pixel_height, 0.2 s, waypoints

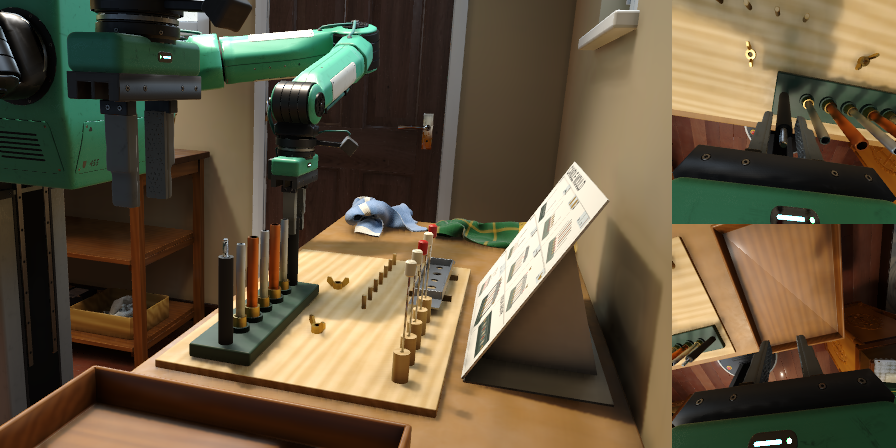R -158 93 510, 0 100 0, -33 0 -94, 34. L -63 244 1045, 0 100 0, -27 0 -96, 30. Base. Camera 387, 1 22 97, 100 -4 0

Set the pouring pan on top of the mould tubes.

R142187294 L293219151500500500500 B500500500
